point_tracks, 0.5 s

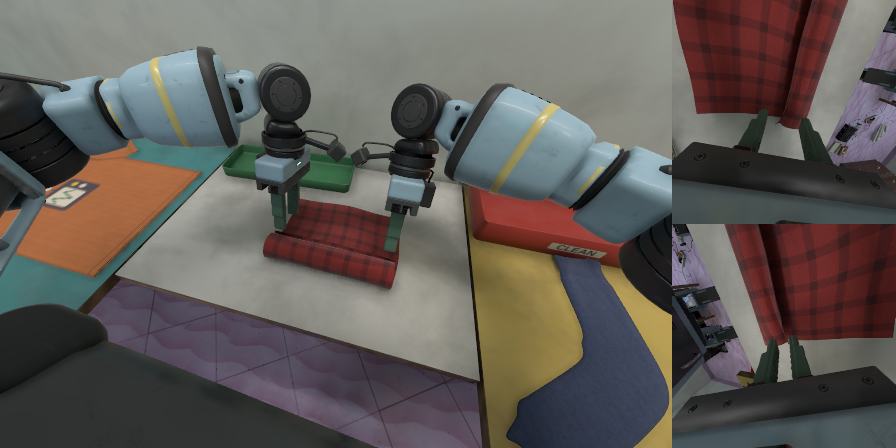R 98 31 436, -13 90 41, 25 -37 90, 16. L -93 -17 466, -8 83 56, -28 52 -81, 45. Base. Head 17 49. Camera 413, 0 -66 -75
0: (406.8, 173.7, 0.388)
1: (389.6, 244.7, 0.420)
2: (390.6, 236.0, 0.453)
10: (284.0, 151.7, 0.399)
11: (278.1, 222.8, 0.440)
12: (293.1, 206.2, 0.492)
base: (0.000, 0.000, 0.000)
head: (0.298, 0.854)

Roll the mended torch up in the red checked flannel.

0: (442.1, 161.5, 0.350)
1: (419.1, 247.5, 0.380)
2: (419.4, 211.9, 0.463)
10: (288.5, 185.3, 0.328)
11: (291.0, 255.0, 0.402)
12: (308.9, 215.7, 0.449)
